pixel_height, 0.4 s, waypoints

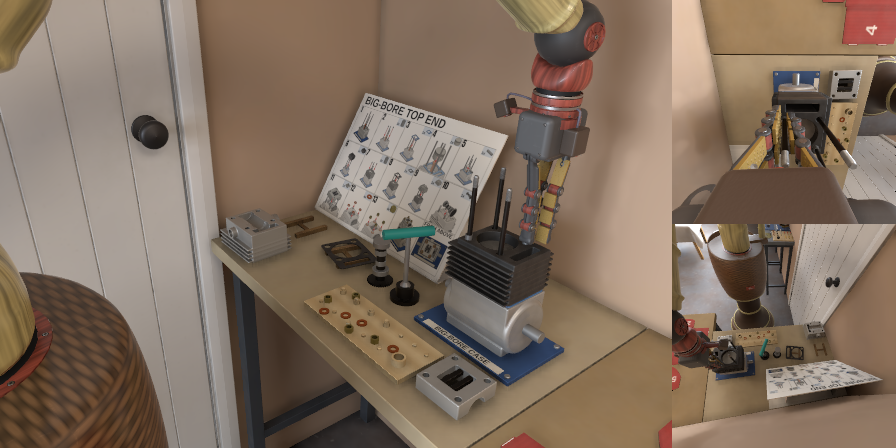R 292 367 736, -1 100 0, -79 0 -62, 9. Base. Camera 562, 0 44 90, 100 0 0

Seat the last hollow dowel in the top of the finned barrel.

R531227197500500499509 B500500500
